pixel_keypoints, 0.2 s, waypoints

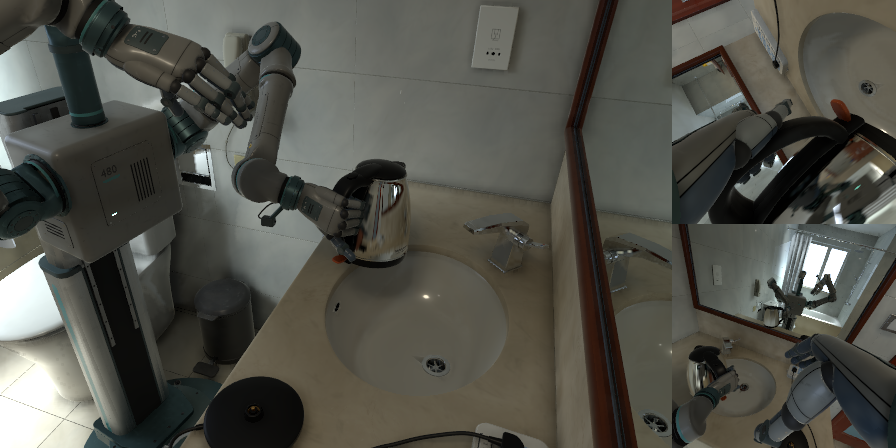R -167 -155 654, 27 56 78, 92 7 -38, 93, tips 15 -10 122, 21 103 119, 4 105 123, -13 105 119, -28 101 98. L 56 -6 943, 84 2 54, -44 -56 70, 0, tips 65 -96 78, 21 -32 66, 5 -29 62, -11 -28 62, -26 -36 68. Camera 683, 0 -85 -53

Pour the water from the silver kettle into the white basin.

R324208500339326500409324500 L457495459515503453519513451t499501501i500499494m500498494r500499496l499500497
